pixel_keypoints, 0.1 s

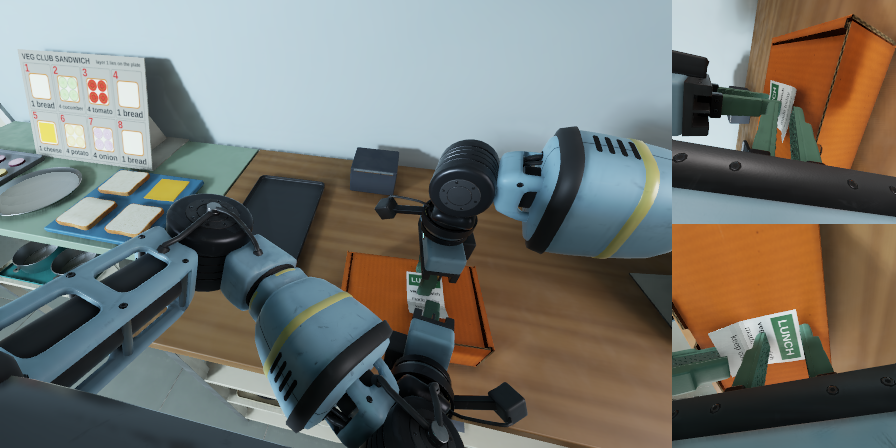R 150 92 480, -1 70 71, 15 -70 69, 34. L 142 137 424, 38 -30 88, -8 93 35, 14. Base. Camera 492, 0 -70 -71

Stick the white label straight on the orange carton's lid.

R606510507587602503585560510 L584731490590651493595623492 B500500500
